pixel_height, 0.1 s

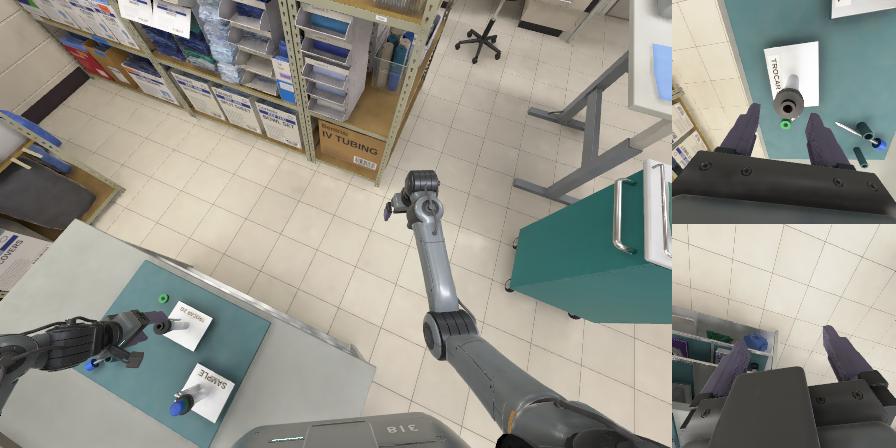R 223 767 330, 0 100 0, 100 0 7, 94. L -499 712 -19, 1 99 13, -67 11 -73, 58. Base. Camera 909, 0 93 36, 100 0 0

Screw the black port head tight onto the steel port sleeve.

R400214142 L149326199489474499500 B500500500
